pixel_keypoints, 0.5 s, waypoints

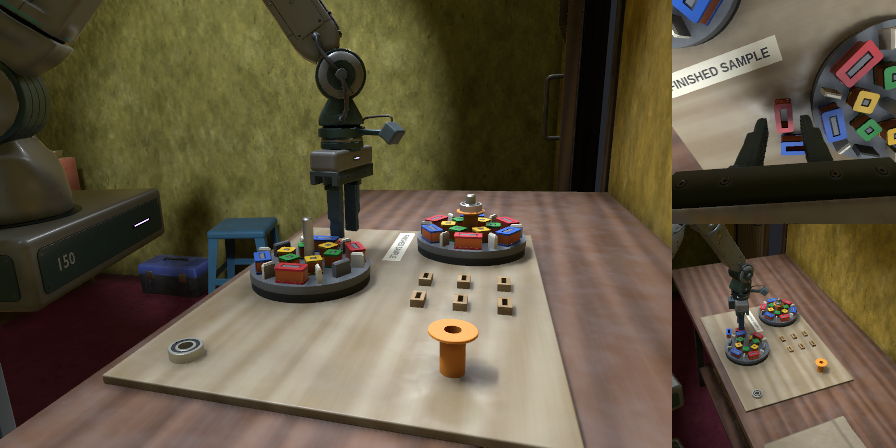R 14 4 743, 4 97 25, -52 23 -83, 35. Camera 1042, -5 -97 -25

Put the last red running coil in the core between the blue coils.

R506413509
